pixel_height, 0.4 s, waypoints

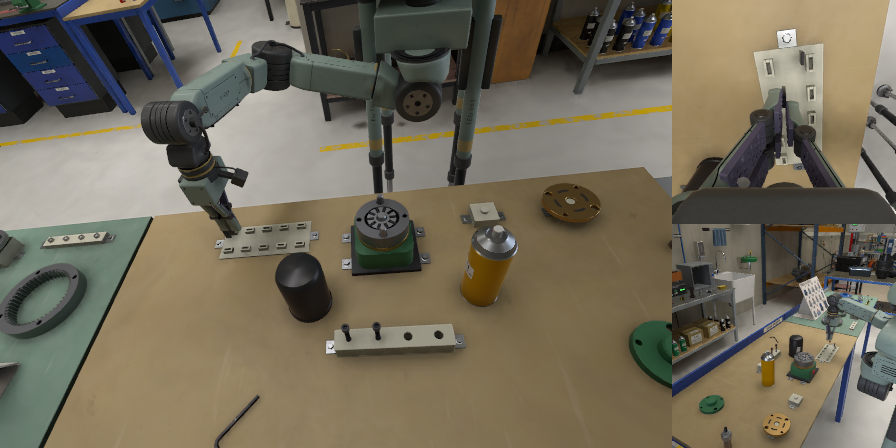R -309 514 484, -1 100 0, 13 1 99, 3. Base. Camera 600, -11 75 65, 99 15 0

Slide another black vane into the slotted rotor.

R284195160501494499497 B500500500
